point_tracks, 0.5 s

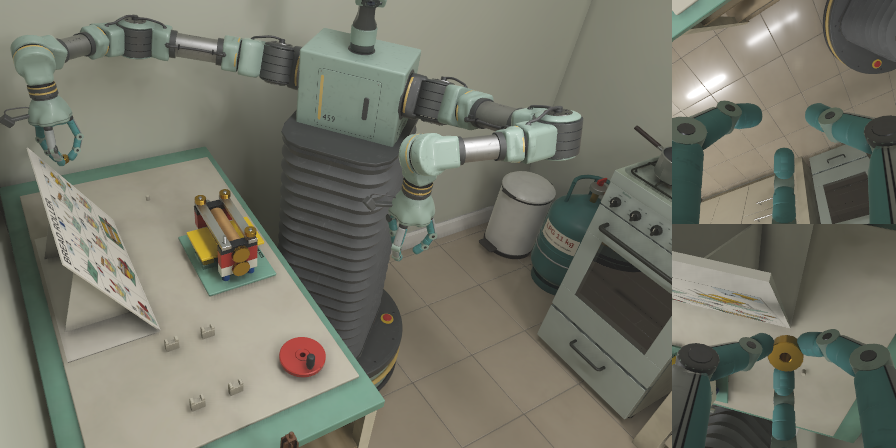R -652 -159 1367, 2 85 52, -18 -51 84, 21, tips 0 -17 146, 17 11 146, -16 9 146. L 146 51 1238, -9 77 63, -53 -57 63, 40, tips 0 28 146, 24 -14 146, -25 -14 146. Base. Camera 1847, 9 -77 -63
0: (47.4, 108.0, 1.304)
1: (59.5, 159.8, 1.350)
2: (63.2, 152.6, 1.384)
3: (0.000, -0.017, 0.146)
4: (0.017, 0.011, 0.146)
5: (-0.016, 0.009, 0.146)
10: (412.4, 202.4, 1.162)
11: (394.5, 238.4, 1.256)
12: (411.2, 255.0, 1.219)
13: (0.000, 0.028, 0.146)
14: (0.024, -0.014, 0.146)
15: (-0.025, -0.014, 0.146)
base: (0.000, 0.000, 0.000)

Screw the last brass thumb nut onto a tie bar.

0: (91.7, 128.6, 1.263)
1: (112.8, 175.7, 1.330)
2: (105.9, 172.5, 1.344)
3: (0.000, -0.008, 0.142)
4: (0.004, 0.002, 0.139)
5: (-0.004, 0.003, 0.140)
10: (412.3, 202.0, 1.162)
11: (394.3, 237.9, 1.257)
12: (411.1, 254.6, 1.219)
14: (0.025, -0.015, 0.146)
